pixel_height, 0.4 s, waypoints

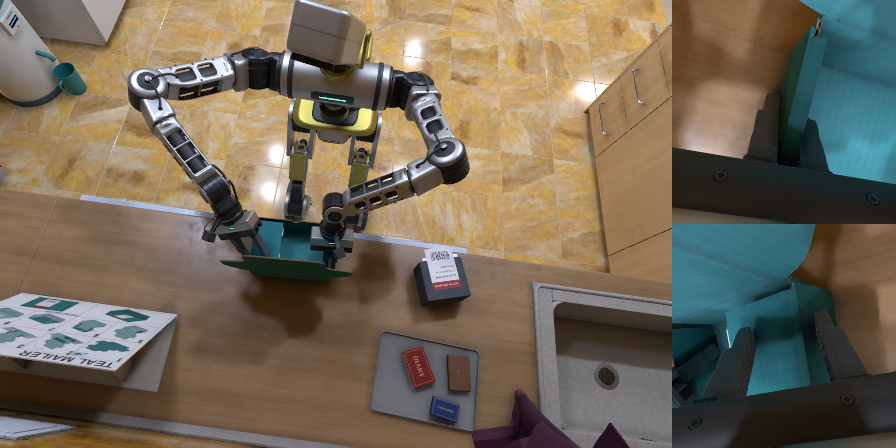R -160 1040 327, 40 75 -52, -87 49 4, 50. L 40 1098 319, -2 91 -42, -100 0 5, 10. Base. Camera 1120, 5 93 37, 100 -5 0

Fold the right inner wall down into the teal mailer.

R256255062503500537500 L329264017496499500498 B500500500
